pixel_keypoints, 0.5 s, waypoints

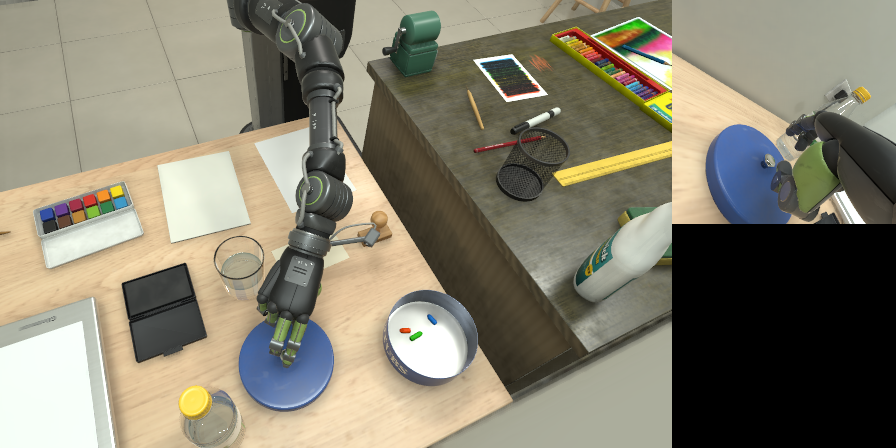R -68 166 644, -24 79 57, -20 53 -82, 41, tips 19 38 96, 25 102 108, 5 88 101, -12 47 55, -25 46 51. Camera 688, 8 -56 -82

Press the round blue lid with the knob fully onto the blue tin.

R471576502461637504448684497t500503510i499499502m501499506r500500500l499500500
